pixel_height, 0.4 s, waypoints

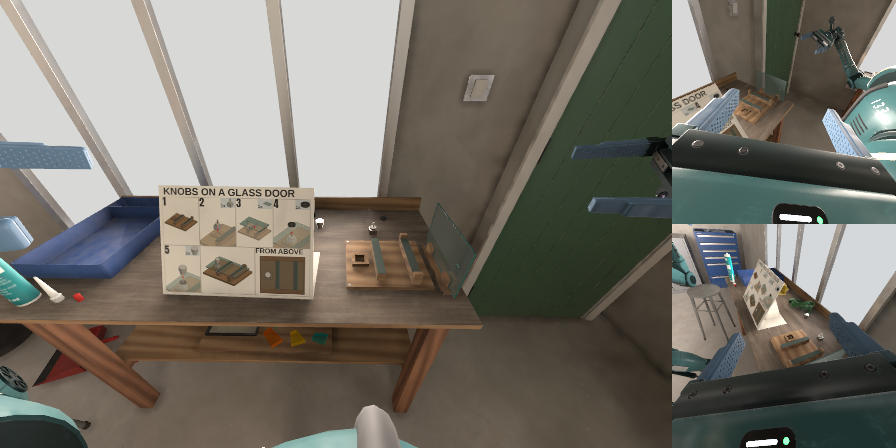R 370 127 305, -86 23 46, 39 -30 87, 110. L -234 77 163, 89 18 42, 41 9 -91, 110. Base. Head 8 35. Camera 521, 0 57 82, 100 0 0

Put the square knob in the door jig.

R592175394 L041186444500500500500 B576503621
